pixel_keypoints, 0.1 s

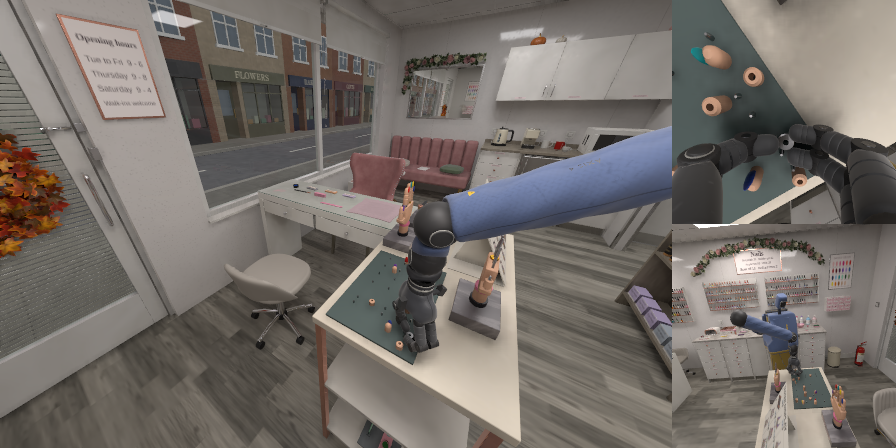R 201 307 617, 0 88 47, 30 45 -84, 10, tips 0 -17 159, 15 15 161, -15 15 161. Camera 1412, 0 -88 -47

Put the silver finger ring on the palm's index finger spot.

R578618501569659495573669506t500501499i500499499m500499499
